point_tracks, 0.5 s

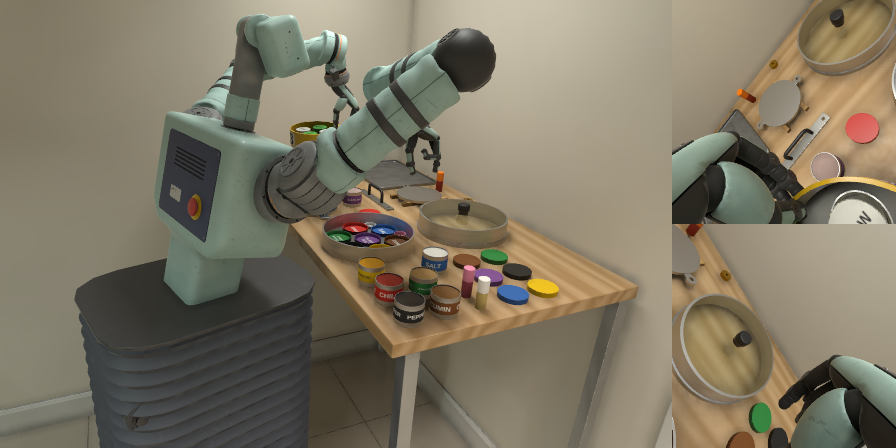R 194 -121 1111, 5 98 19, 92 -12 37, 28, tips 12 11 105, 12 67 105, 6 36 62. L 7 -256 1351, -39 88 28, -85 -22 -49, 0, tips 13 -33 104, 20 -44 105, 6 -46 105. Base. Camera 503, 3 -92 -38
0: (422.4, 111.6, 1.088)
1: (413.8, 168.5, 1.102)
2: (432.7, 166.7, 1.120)
3: (0.012, 0.011, 0.105)
4: (0.012, 0.067, 0.105)
5: (0.006, 0.036, 0.062)
10: (355.5, 83.8, 1.317)
11: (334.3, 125.6, 1.346)
12: (340.6, 128.0, 1.355)
13: (0.013, -0.033, 0.104)
14: (0.020, -0.044, 0.105)
15: (0.006, -0.046, 0.105)
base: (0.000, 0.000, 0.000)

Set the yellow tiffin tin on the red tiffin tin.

0: (422.4, 111.6, 1.088)
1: (413.7, 168.5, 1.102)
2: (432.8, 166.7, 1.120)
3: (0.012, 0.010, 0.105)
4: (0.012, 0.066, 0.105)
10: (357.2, 92.4, 1.329)
11: (334.1, 132.7, 1.354)
12: (340.4, 135.5, 1.363)
13: (0.014, -0.050, 0.097)
14: (0.018, -0.038, 0.102)
15: (0.005, -0.037, 0.101)
